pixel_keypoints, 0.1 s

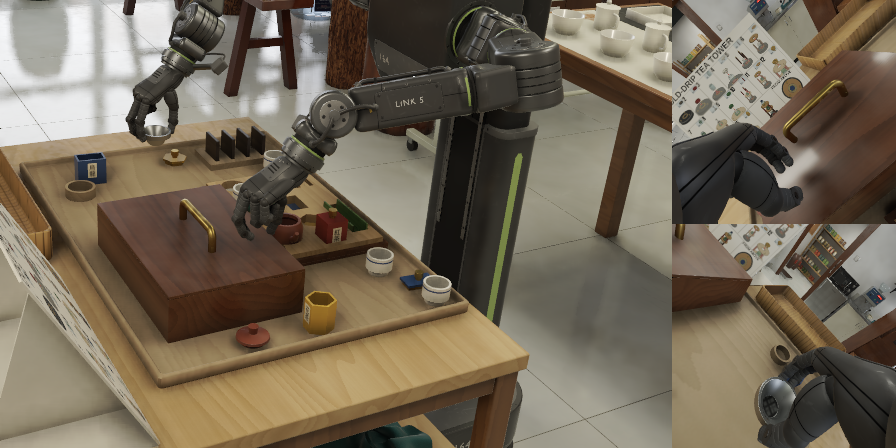R -325 -166 1820, -9 88 46, -77 23 -60, 48, tips 12 8 104, 20 69 106, 5 68 105, -9 33 49, -18 34 44. L -111 8 1482, -9 88 47, 87 -15 46, 23, tips 13 -23 104, 19 -58 105, 6 -58 105, -8 -34 55, -18 -33 49. Base. Camera 1614, 9 -88 -46

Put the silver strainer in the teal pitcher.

R320265499333356497307364502t500510499i500496500m500495499r500501499l500501499 L428396499438504499409512498t500502500i501500500m500500501r500500501l500500501 B500500500
